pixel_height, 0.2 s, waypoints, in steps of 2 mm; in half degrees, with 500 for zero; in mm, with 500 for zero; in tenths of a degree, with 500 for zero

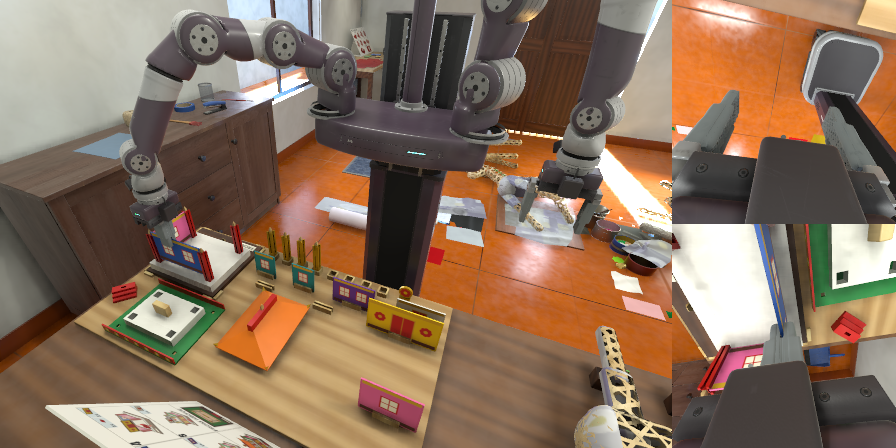R -413 520 659, 0 100 0, -42 1 -91, 2. L 459 401 586, 0 100 -1, -91 1 41, 94. Base. Camera 1384, 1 58 82, 100 -1 0

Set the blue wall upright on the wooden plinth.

R169242428500500501498 L549219492500500500500 B500500500
